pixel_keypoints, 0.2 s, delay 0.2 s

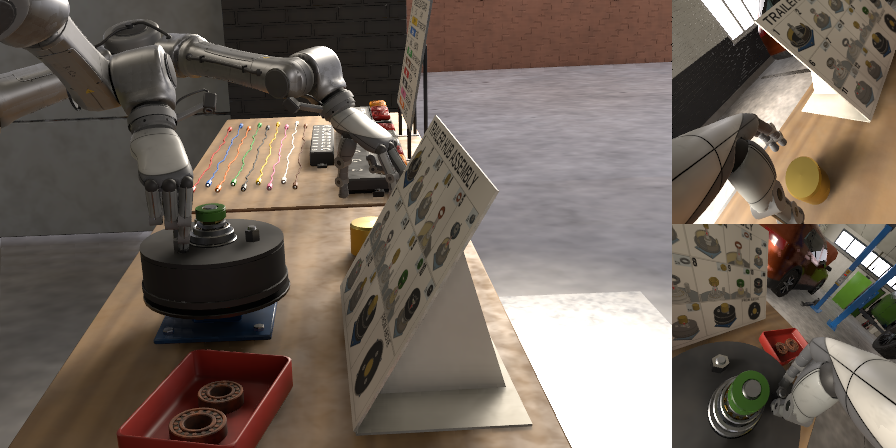R -208 19 1123, 4 95 31, 29 28 -92, 8, tips 16 34 134, 17 67 135, 8 49 68, -11 46 60. L 56 -50 1430, 4 95 30, -87 -12 48, 88, tips 10 1 134, 26 -103 135, 7 -103 136, -11 -43 71. Base. Camera 487, -4 -95 -30

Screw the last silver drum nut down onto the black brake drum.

R336390501339517499352524501t500496500i500504500m500500500r500500500 L530352500503450501561460499t500500500i500500500m500500500r500500500 B500500500
